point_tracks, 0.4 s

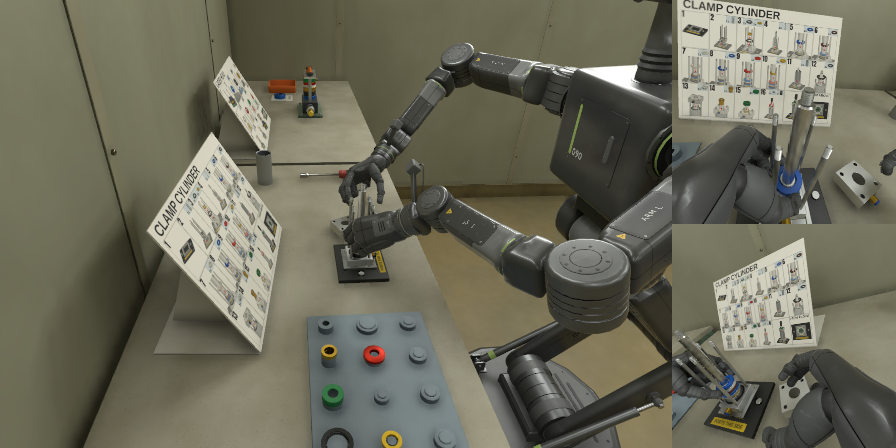R 73 -63 1111, 6 90 -44, -100 2 -8, 60, tips 15 9 124, 24 84 125, 6 84 125, -10 40 66, -22 39 59. L 53 29 981, -21 29 93, 96 -13 25, 22, tips 15 -20 124, 15 -71 126, 7 -44 73, -9 -41 65, -21 -39 59. Base. Camera 614, 2 -85 -53
0: (359.9, 159.1, 1.164)
1: (379.1, 198.0, 1.115)
2: (348.2, 198.5, 1.108)
3: (0.015, 0.009, 0.124)
4: (0.024, 0.084, 0.125)
5: (0.006, 0.084, 0.125)
6: (-0.010, 0.040, 0.066)
7: (-0.022, 0.039, 0.059)
10: (374.1, 219.9, 0.869)
11: (367.5, 234.4, 0.986)
12: (349.7, 237.0, 0.975)
13: (0.015, -0.020, 0.124)
14: (0.015, -0.071, 0.126)
15: (0.007, -0.044, 0.073)
16: (-0.009, -0.041, 0.065)
17: (-0.021, -0.039, 0.059)
base: (0.000, 0.000, 0.000)

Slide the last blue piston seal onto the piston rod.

0: (359.9, 159.1, 1.163)
1: (379.2, 198.0, 1.114)
2: (348.3, 198.6, 1.108)
4: (0.024, 0.083, 0.125)
5: (0.006, 0.083, 0.125)
6: (-0.010, 0.041, 0.065)
7: (-0.021, 0.039, 0.059)
10: (374.1, 219.9, 0.868)
11: (367.5, 234.3, 0.986)
12: (349.7, 236.9, 0.975)
13: (0.015, -0.019, 0.124)
14: (0.015, -0.072, 0.126)
15: (0.007, -0.044, 0.072)
